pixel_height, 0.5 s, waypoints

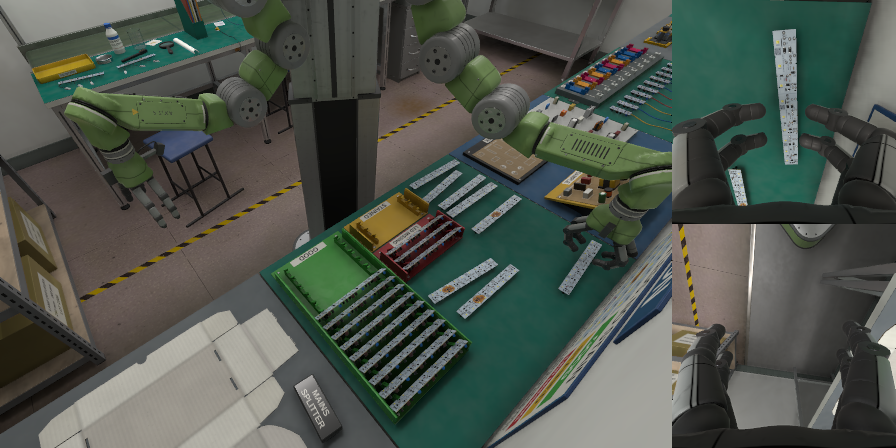R -477 583 607, 0 100 0, 78 0 -62, 126, tips 18 -74 147, 18 74 147, -18 74 147, -18 -74 147. L 577 696 511, -2 100 2, 63 2 -78, 39, tips 18 28 131, 18 -26 131, -18 -26 131, -18 26 131. Base. Camera 736, -3 74 67, 100 4 0

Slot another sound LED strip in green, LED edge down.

R150204153500500500500 L591253041498500498491t500497499i500506499m500506499r500495500 B500500500
